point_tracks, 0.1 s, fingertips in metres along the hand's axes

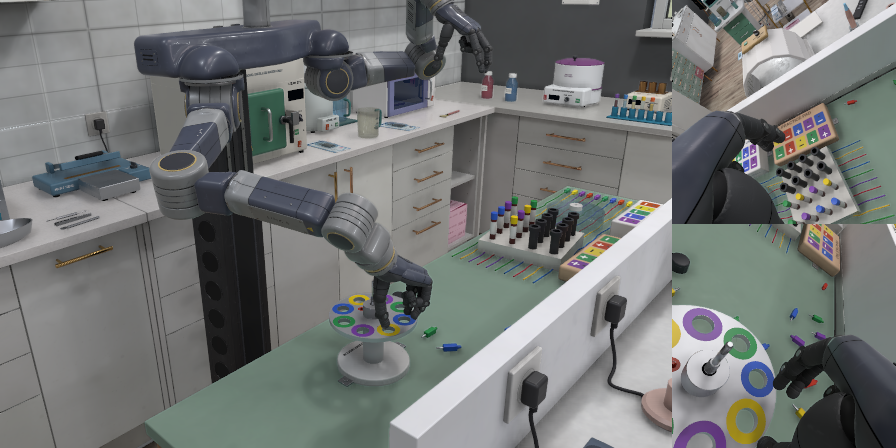R 107 157 1033, 2 92 38, 80 -24 54, 43, tips 15 19 124, 24 76 125, 6 76 125, -10 40 66, -21 39 59. L 289 -371 1411, 2 93 38, -83 -19 52, 96, tips 15 12 123, 23 -106 124, 6 -106 125, -10 -40 67, -21 -39 60. Base. Camera 677, -2 -93 -38
0: (398.7, 251.1, 0.988)
1: (383.6, 320.5, 1.016)
2: (410.8, 308.6, 1.051)
3 thumb: (0.015, 0.019, 0.124)
4 index: (0.024, 0.076, 0.125)
5 middle: (0.006, 0.076, 0.125)
6 ring: (-0.010, 0.040, 0.066)
7 little: (-0.021, 0.039, 0.059)
10: (461.3, 10.6, 1.366)
11: (435.6, 63.5, 1.441)
12: (482.1, 66.2, 1.381)
13 thumb: (0.015, 0.012, 0.123)
14 index: (0.023, -0.106, 0.124)
15 middle: (0.006, -0.106, 0.125)
16 ring: (-0.010, -0.040, 0.067)
17 little: (-0.021, -0.039, 0.060)
base: (0.000, 0.000, 0.000)

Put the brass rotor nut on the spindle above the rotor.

0: (410.2, 262.1, 0.969)
1: (392.1, 331.5, 1.000)
2: (424.1, 321.4, 1.027)
3 thumb: (0.015, 0.017, 0.124)
4 index: (0.024, 0.077, 0.125)
5 middle: (0.006, 0.077, 0.125)
7 little: (-0.021, 0.040, 0.060)
10: (460.9, 10.5, 1.366)
11: (435.2, 63.4, 1.441)
12: (481.7, 66.1, 1.381)
15 middle: (0.005, -0.106, 0.125)
16 ring: (-0.010, -0.041, 0.067)
17 little: (-0.021, -0.039, 0.061)
